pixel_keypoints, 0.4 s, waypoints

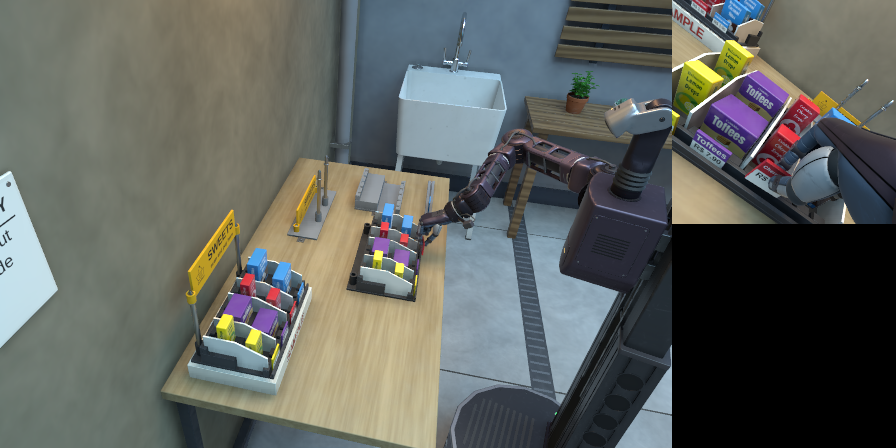R 264 55 1470, -21 83 51, -96 -28 7, 0, tips 13 34 104, 15 46 106, 6 37 57, -8 33 51, -17 32 48. Base. Camera 965, 4 -81 -58

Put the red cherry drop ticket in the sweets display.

R598477500589529500583526500t501507498i500493497m500500500r500500500l501500500 B500500500
